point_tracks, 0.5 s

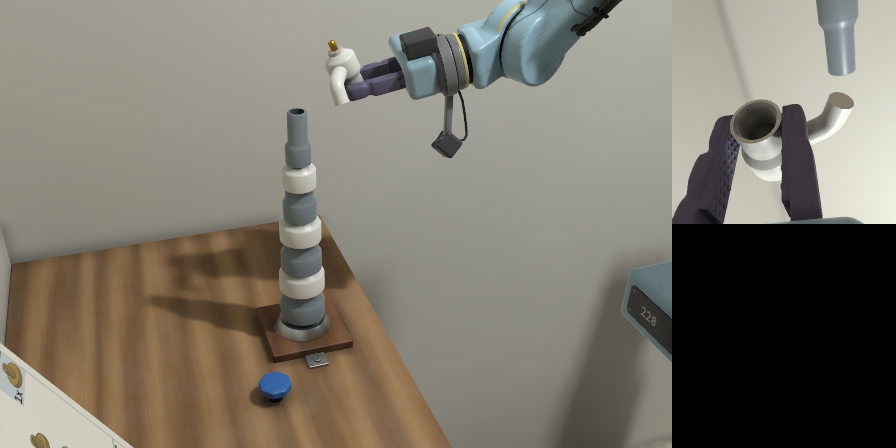R 24 -151 867, -96 27 1, 14 53 -84, 27. Base. Camera 625, 0 -85 -52
0: (460.2, 59.1, 0.865)
1: (353.4, 80.2, 0.887)
2: (360.2, 96.4, 0.847)
base: (0.000, 0.000, 0.000)

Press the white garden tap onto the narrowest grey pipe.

0: (449.1, 71.0, 0.844)
1: (338.0, 71.4, 0.853)
2: (341.2, 84.5, 0.821)
